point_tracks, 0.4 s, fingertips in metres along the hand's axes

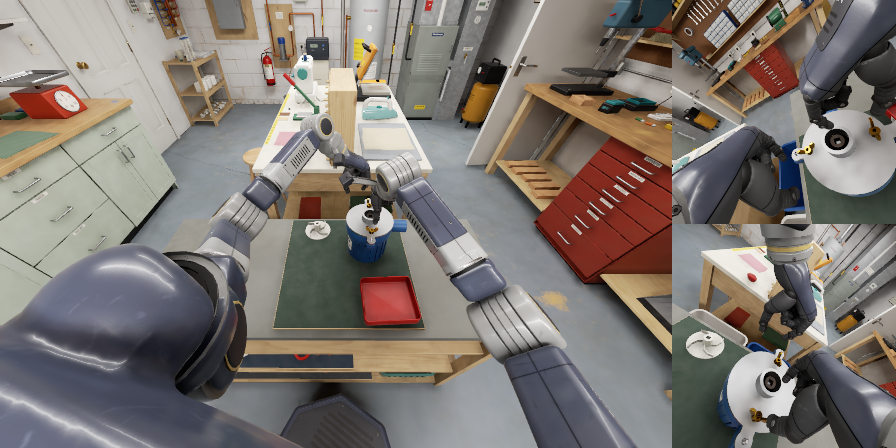R 116 -34 665, 0 70 72, 10 -71 69, 31, tips 15 15 124, 15 80 126, 6 44 74, -10 40 65, -21 39 59. L 65 -118 745, 0 69 72, -95 22 -20, 24, tips 15 -20 125, 15 -75 126, 6 -43 73, -10 -41 66, -21 -39 59. Base. Head 31 46. Camera 687, 0 -69 -72
0: (380.3, 177.1, 0.579)
1: (374.6, 217.5, 0.647)
2: (374.2, 205.6, 0.683)
3 thumb: (0.015, 0.015, 0.124)
4 index: (0.015, 0.080, 0.126)
5 middle: (0.006, 0.044, 0.074)
6 ring: (-0.010, 0.040, 0.065)
7 little: (-0.021, 0.039, 0.059)
10: (357.2, 154.2, 0.658)
11: (348.4, 188.6, 0.740)
12: (360.9, 186.1, 0.749)
13 thumb: (0.015, -0.020, 0.125)
14 index: (0.015, -0.075, 0.126)
15 middle: (0.006, -0.043, 0.073)
16 ring: (-0.010, -0.041, 0.066)
17 little: (-0.021, -0.039, 0.059)
base: (0.000, 0.000, 0.000)
head: (0.549, 0.802)

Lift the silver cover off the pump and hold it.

0: (375.9, 172.9, 0.608)
1: (371.9, 213.8, 0.671)
2: (369.7, 199.3, 0.717)
3 thumb: (0.015, 0.005, 0.124)
4 index: (0.015, 0.089, 0.126)
5 middle: (0.006, 0.043, 0.074)
6 ring: (-0.010, 0.040, 0.066)
7 little: (-0.022, 0.040, 0.059)
10: (341.1, 150.2, 0.661)
11: (334.1, 185.0, 0.743)
12: (346.8, 182.5, 0.752)
15 middle: (0.006, -0.044, 0.074)
16 ring: (-0.010, -0.040, 0.066)
